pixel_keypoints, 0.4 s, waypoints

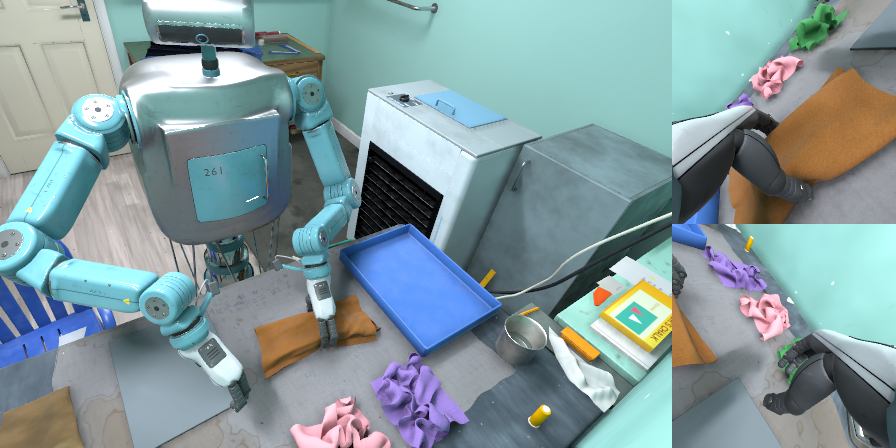R -205 311 723, -10 76 64, 78 46 -42, 45, tips 15 17 124, 21 77 125, 4 77 125. L -43 255 943, -8 77 63, -43 -60 67, 82, tips 16 2 124, 21 -95 125, 4 -95 125. Base. Camera 814, 9 -77 -64

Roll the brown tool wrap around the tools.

R385692500379725502404762498t500500500i500500500m500501500 L486606498476633493489674504t500484501i500509501m500504500 B500500500
